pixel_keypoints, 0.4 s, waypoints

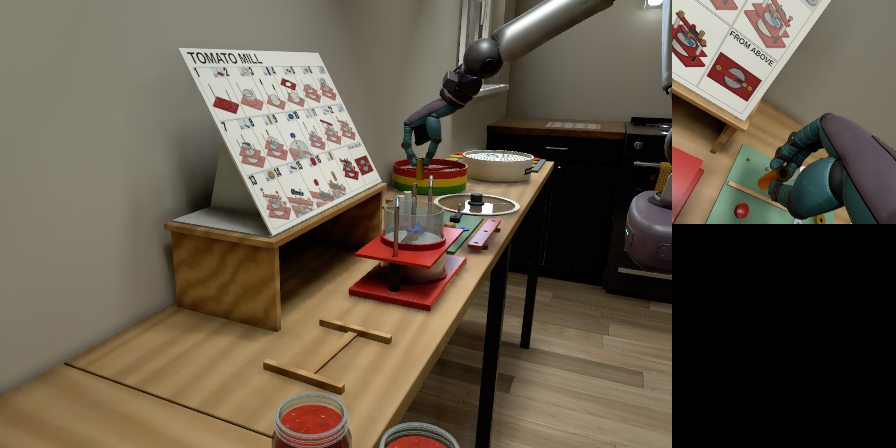R 181 -136 1148, 0 96 29, -85 -16 50, 8, tips 15 34 124, 23 58 126, 5 57 125, -10 42 56, -22 41 51. Base. Camera 395, 0 -96 -29

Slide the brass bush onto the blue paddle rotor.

R583292392584388396575388394t502513496i499491496m501494497r500501500l501500501 B500501500
